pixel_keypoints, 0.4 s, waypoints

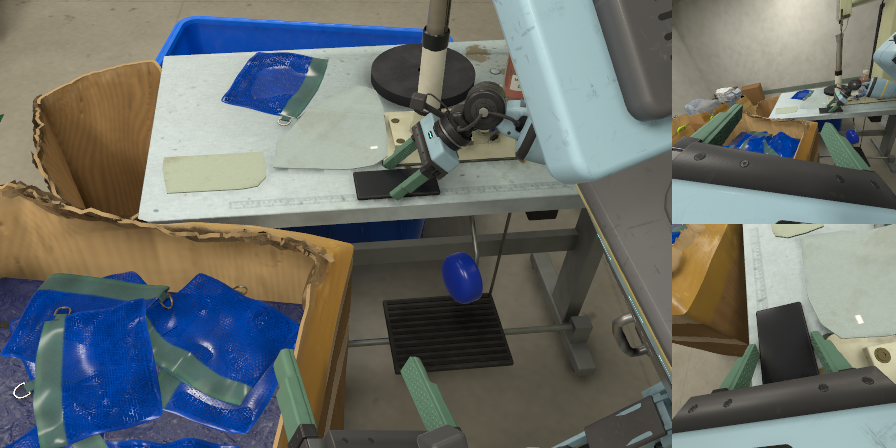R 107 -85 1253, -70 55 46, -10 -71 70, 74. L 14 121 563, -28 -62 73, 88 14 46, 110. Camera 841, 0 -71 -70

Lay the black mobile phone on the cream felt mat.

R604342473556427477549384471 L568890500
